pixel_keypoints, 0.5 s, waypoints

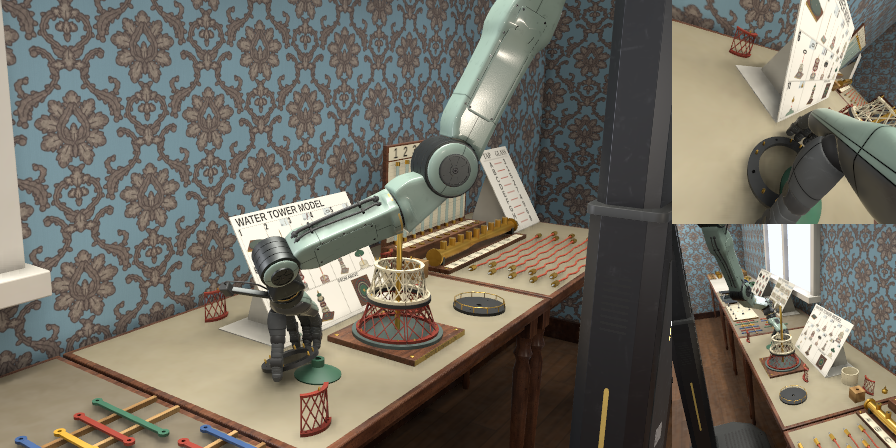R -92 266 1394, 2 98 20, 23 -20 95, 115, tips 20 -21 143, 27 133 145, 5 134 146, -16 134 141. Base. Camera 1348, 1 -98 -22

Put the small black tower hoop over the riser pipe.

R452616499450724500456682502t499500500i500500500m500500500r500500501
